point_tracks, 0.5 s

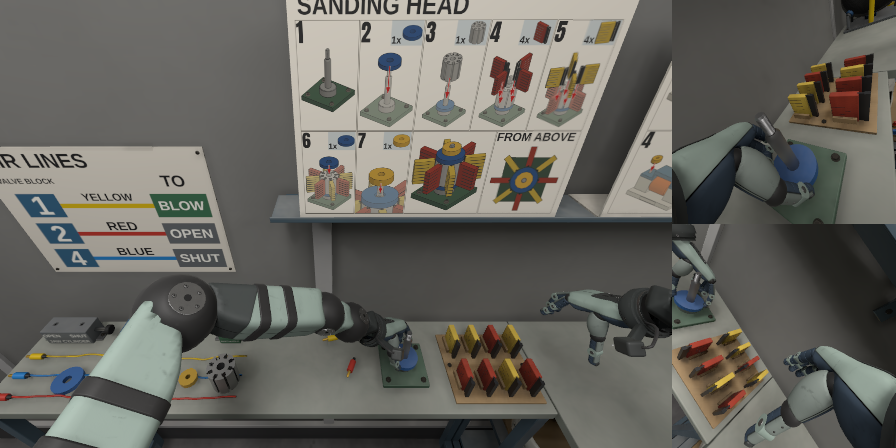R 407 190 512, -1 82 57, -18 -56 81, 81, tips 13 -10 103, 18 89 104, 3 90 105, -11 90 102. L 149 288 650, 33 88 33, -58 47 -67, 34, tips 15 -7 105, 13 -70 105, 5 -38 53, -8 -36 47. Base. Head 0 35. Camera 654, 0 -82 -57
0: (604.4, 283.4, 0.444)
1: (593.7, 358.7, 0.472)
2: (546.2, 308.8, 0.553)
3: (0.013, -0.010, 0.103)
4: (0.018, 0.089, 0.104)
5: (0.003, 0.090, 0.105)
6: (-0.011, 0.090, 0.102)
10: (387.3, 310.5, 0.610)
11: (396.8, 362.4, 0.632)
12: (407.2, 343.7, 0.668)
13: (0.015, -0.007, 0.105)
14: (0.013, -0.070, 0.105)
15: (0.005, -0.038, 0.053)
16: (-0.008, -0.036, 0.047)
base: (0.000, 0.000, 0.000)
head: (-0.002, 0.609)

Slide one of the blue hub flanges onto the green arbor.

0: (604.3, 283.5, 0.444)
1: (593.6, 358.7, 0.472)
2: (546.1, 308.8, 0.553)
10: (385.4, 296.3, 0.592)
11: (394.4, 351.7, 0.611)
12: (406.7, 330.5, 0.652)
13: (0.014, -0.001, 0.105)
14: (0.013, -0.077, 0.105)
15: (0.005, -0.037, 0.056)
16: (-0.008, -0.035, 0.050)
